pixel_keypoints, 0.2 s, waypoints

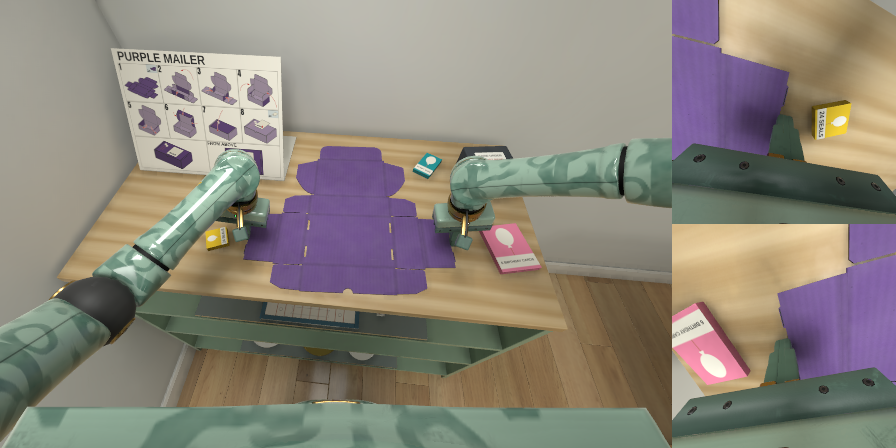R 281 39 686, 17 56 81, -98 6 17, 0. L -218 23 696, -18 55 81, -98 -14 -12, 0. Base. Head 0 55. Camera 1398, 0 -57 -82

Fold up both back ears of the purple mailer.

R631493477625536481616536480 L404487465405532469413534469 B500500500
